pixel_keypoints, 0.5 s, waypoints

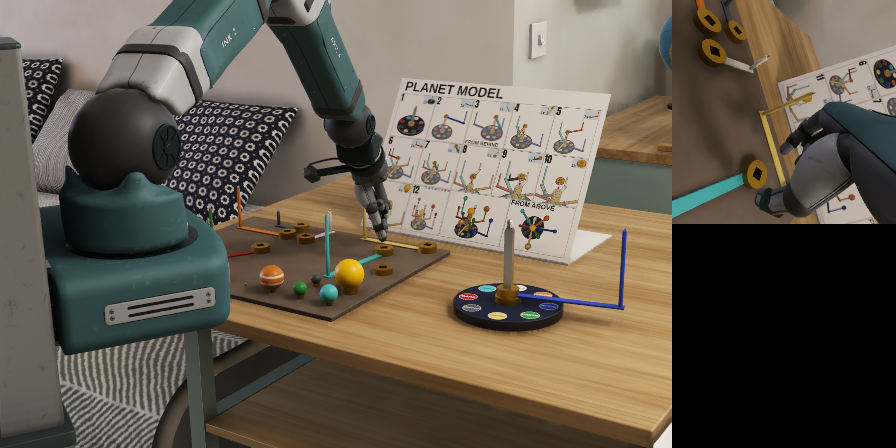R 79 7 1714, 30 92 24, 10 -28 95, 30, tips 15 16 124, 15 79 125, 7 43 74. Base. Camera 1372, -3 -96 -29

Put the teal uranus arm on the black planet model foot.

R525435505544540504546525507t500500500i500501500m500500500 B500500500
